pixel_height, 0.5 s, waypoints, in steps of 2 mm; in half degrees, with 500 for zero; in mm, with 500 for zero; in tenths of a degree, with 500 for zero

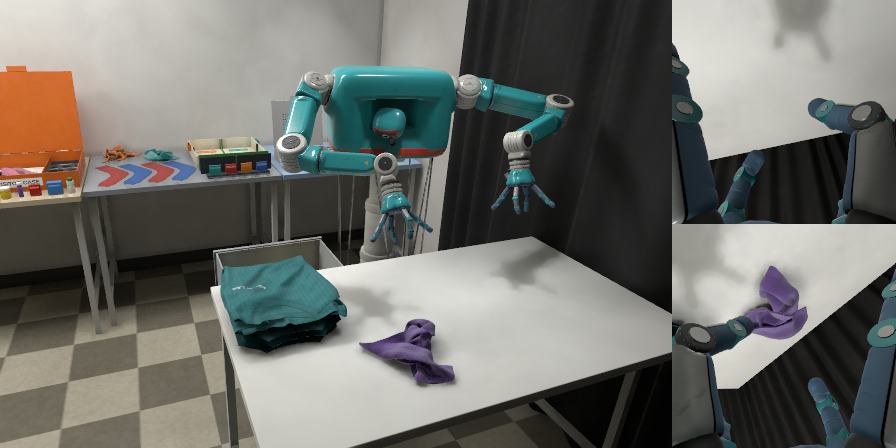R 205 572 1275, 22 82 -52, 33 -57 -75, 69, tips 0 -41 123, 95 0 110, 0 41 123, -92 0 112. L 610 548 1472, 12 94 -32, 64 17 75, 56, tips 0 35 123, 94 0 111, 0 -35 123, -93 0 112. Base. Camera 1615, 1 39 92, 100 -3 0

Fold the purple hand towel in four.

R405239522499503498501t500500500i501500499m500500500r496500496 L521208534500500500501t500500500i503500497m500500500r497500497 B500500500
